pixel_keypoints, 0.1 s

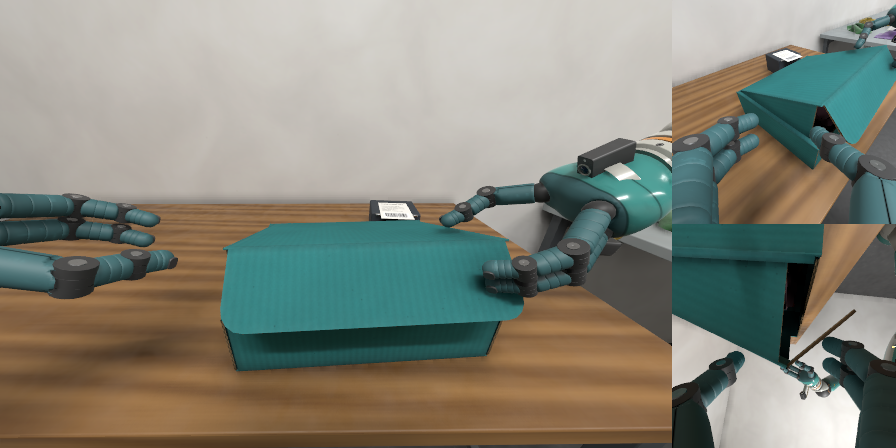R 149 19 241, -87 43 25, 3 55 -84, 78, tips 0 -49 146, 12 46 147, -12 47 147. L -181 18 211, 60 10 80, 72 37 -59, 51, tips 0 35 146, 12 -33 147, -12 -33 147. Base. Head 0 24. Camera 1074, 0 -91 -40

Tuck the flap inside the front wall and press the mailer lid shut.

R769449486615487504672585460t500495500i500507500m500505500 L102434559336508556310470553t500504500i500495500m500495500 B500500500
